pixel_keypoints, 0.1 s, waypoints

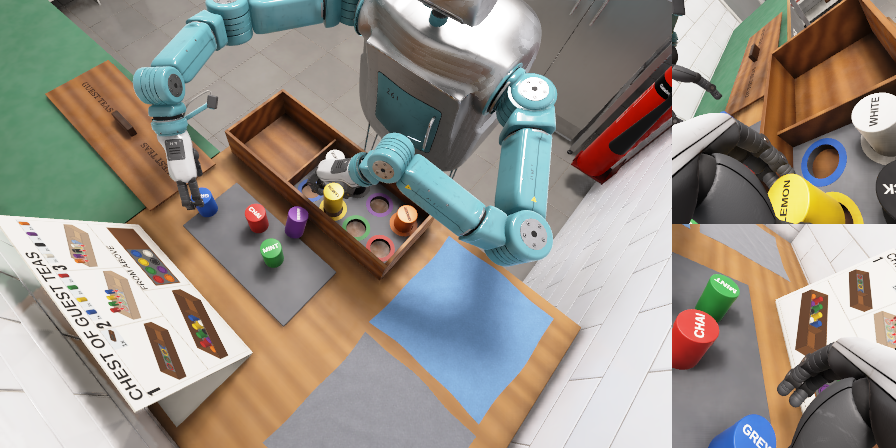R -307 -81 840, -3 43 90, 13 89 -43, 65, tips 15 7 124, 21 87 125, 4 87 126. L -4 -75 865, -4 43 90, 95 29 -10, 40, tips 15 -19 124, 21 -74 125, 4 -75 125. Base. Camera 844, 3 -43 -90

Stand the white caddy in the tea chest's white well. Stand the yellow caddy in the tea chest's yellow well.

R344396500362422498361467501t500500500i500499500m500500500 L499408508507457508488449506t500485497i499510498m500506499 B500500500
